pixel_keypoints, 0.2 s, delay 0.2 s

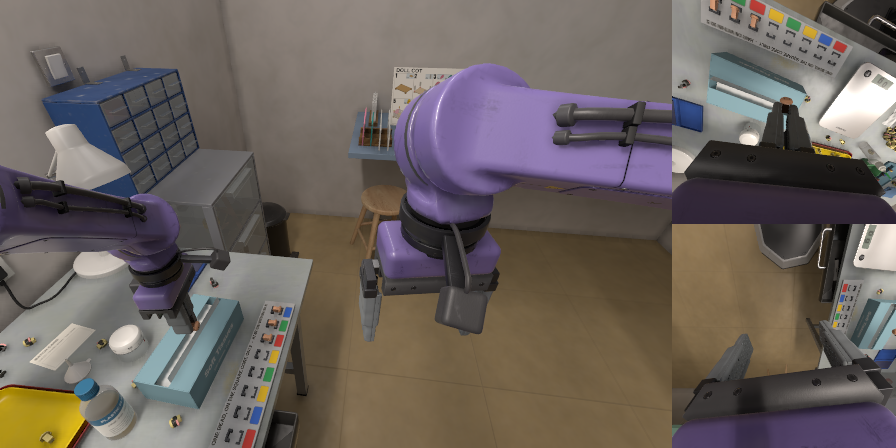R 87 106 345, 0 80 60, -100 4 -6, 94. L -263 172 550, 0 80 60, 5 60 -80, 9. Base. Camera 668, 0 -80 -60

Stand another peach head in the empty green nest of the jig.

R598516498629638499526648499 L325574498345655502350638495 B479502412
